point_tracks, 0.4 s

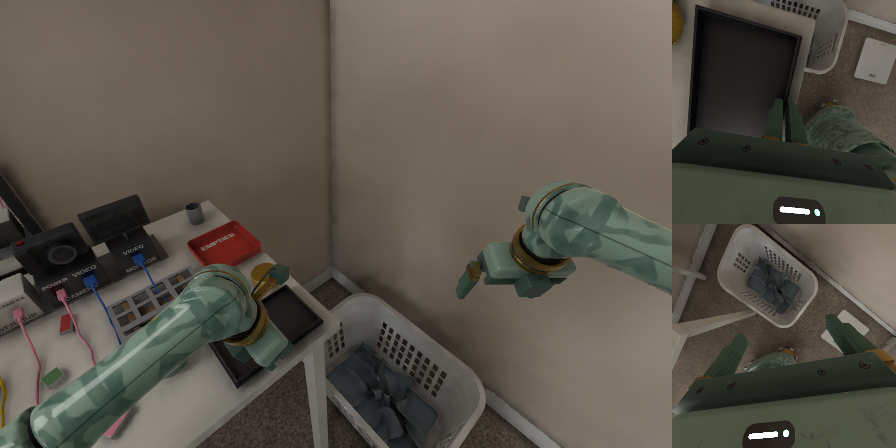R 274 114 543, 0 58 81, 100 -1 1, 110. L -95 215 557, 26 57 78, 68 47 -57, 6. Base. Camera 542, 0 -78 -62
0: (531.4, 254.2, 0.446)
1: (457.9, 290.0, 0.543)
2: (533.8, 289.2, 0.544)
10: (248.1, 323.6, 0.464)
11: (284.9, 351.3, 0.550)
12: (276.3, 341.2, 0.565)
base: (0.000, 0.000, 0.000)

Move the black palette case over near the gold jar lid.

0: (531.5, 254.2, 0.446)
1: (457.9, 290.0, 0.543)
2: (533.8, 289.2, 0.544)
10: (248.7, 328.3, 0.470)
11: (283.9, 353.6, 0.558)
12: (277.4, 345.8, 0.569)
